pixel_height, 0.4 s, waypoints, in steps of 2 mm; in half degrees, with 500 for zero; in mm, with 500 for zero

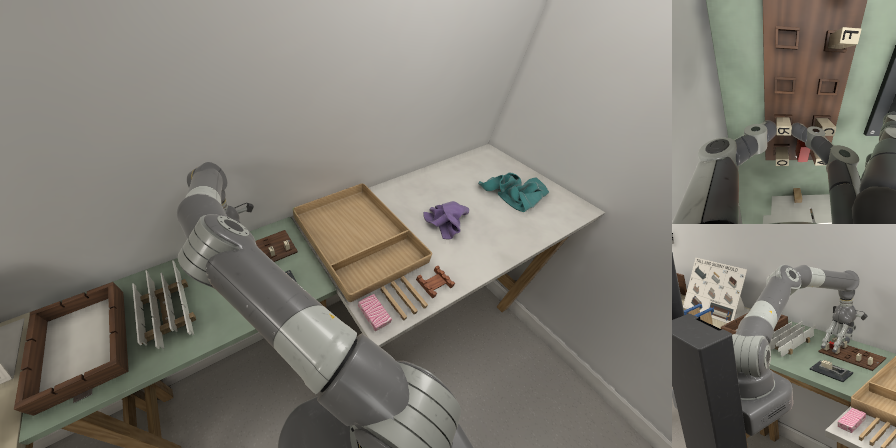R -352 796 654, 3 100 -5, 48 -6 -88, 18, tips 0 -22 176, 30 125 157, 0 19 178, -30 124 157. Camera 1702, 0 72 69, 100 0 0

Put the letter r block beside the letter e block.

R232245456500500500483t500512495i500489509m500480491r500489509
